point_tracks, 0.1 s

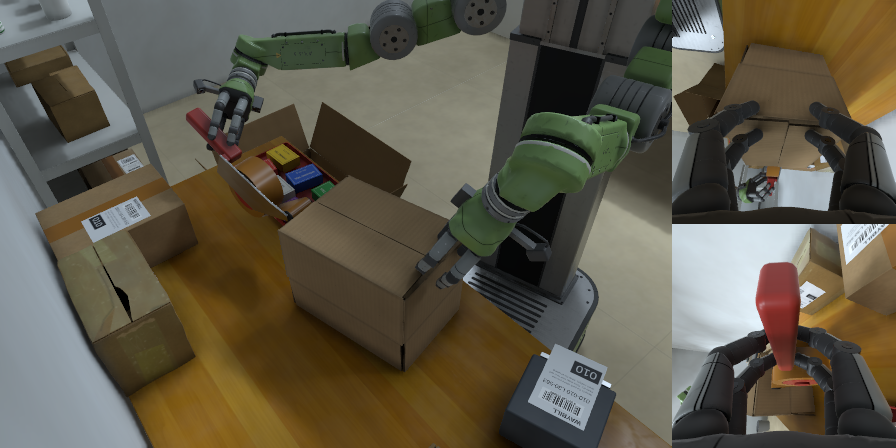R -220 -157 1020, -15 83 -54, -25 49 83, 15, tips 18 -15 146, 18 16 146, -18 17 146, -18 -14 146. L 158 48 779, -31 49 81, -56 60 -58, 55, tips 19 36 147, 18 -35 147, -18 -33 146, -18 34 146. Base. Camera 1536, -7 -72 -69
0: (235.8, 96.8, 1.085)
1: (220.9, 135.0, 1.006)
2: (219.6, 146.4, 1.035)
3: (0.018, -0.015, 0.146)
4: (0.018, 0.016, 0.146)
5: (-0.018, 0.017, 0.146)
6: (-0.018, -0.014, 0.146)
10: (487.6, 214.4, 0.682)
11: (431.6, 272.8, 0.758)
12: (454.2, 240.2, 0.801)
13: (0.019, 0.036, 0.147)
14: (0.018, -0.035, 0.147)
15: (-0.018, -0.033, 0.146)
16: (-0.018, 0.034, 0.146)
base: (0.000, 0.000, 0.000)

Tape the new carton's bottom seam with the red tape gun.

0: (240.1, 96.9, 1.068)
1: (225.4, 138.0, 0.994)
2: (224.6, 144.8, 1.011)
3: (0.018, 0.013, 0.132)
4: (0.018, -0.025, 0.119)
5: (-0.018, -0.021, 0.122)
6: (-0.018, 0.024, 0.122)
10: (477.0, 221.7, 0.692)
11: (425.0, 278.0, 0.771)
12: (450.6, 247.0, 0.811)
13: (0.019, 0.035, 0.147)
15: (-0.018, -0.032, 0.147)
16: (-0.018, 0.036, 0.147)
